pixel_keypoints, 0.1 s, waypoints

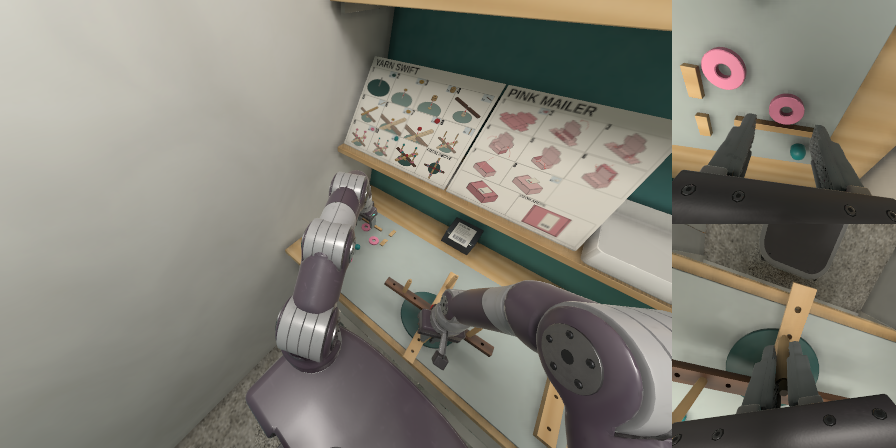R 255 310 620, 1 65 76, -97 -18 16, 13. L 138 -13 1007, 20 46 86, -73 -52 45, 57. Base. Camera 813, 0 -66 -75

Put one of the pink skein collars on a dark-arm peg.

R602644510590666511583662508 L527473499523488499536501499 B500500500
